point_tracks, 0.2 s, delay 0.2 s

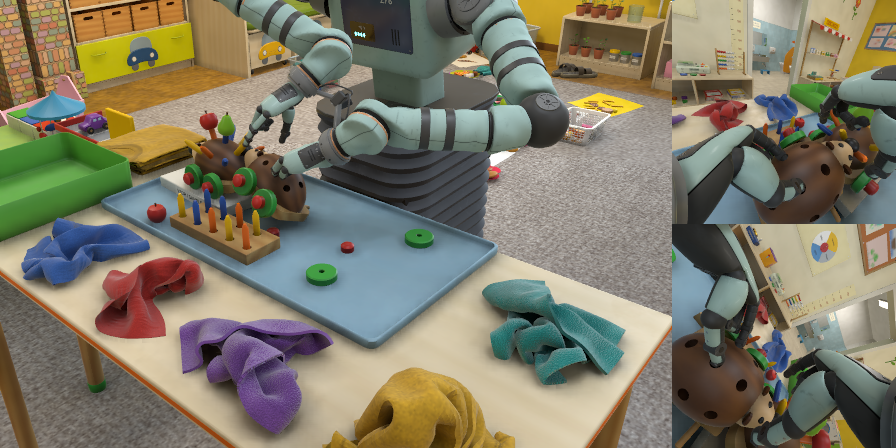R -134 -158 1269, -34 74 58, -75 15 -64, 47, tips 13 -2 104, 13 80 105, 5 36 63. L -91 -98 1235, -35 22 91, 83 -38 41, 12, tips 14 -22 104, 14 -56 105, 6 -37 53. Base. Camera 609, -1 -88 -47
0: (282.9, 84.4, 1.200)
1: (278.4, 137.8, 1.291)
2: (249.1, 140.4, 1.248)
3: (0.013, -0.002, 0.104)
4: (0.013, 0.080, 0.105)
5: (0.005, 0.036, 0.063)
10: (305.6, 149.2, 1.125)
11: (292.7, 166.9, 1.241)
12: (277.8, 172.8, 1.228)
13: (0.014, -0.022, 0.104)
14: (0.014, -0.056, 0.105)
15: (0.006, -0.037, 0.053)
base: (0.000, 0.000, 0.000)

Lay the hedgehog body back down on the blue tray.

0: (281.8, 87.5, 1.204)
1: (277.9, 140.7, 1.295)
2: (248.7, 143.5, 1.252)
4: (0.013, 0.081, 0.105)
10: (306.1, 149.2, 1.126)
11: (290.4, 168.1, 1.239)
12: (281.0, 171.9, 1.231)
13: (0.014, -0.046, 0.095)
14: (0.017, -0.030, 0.094)
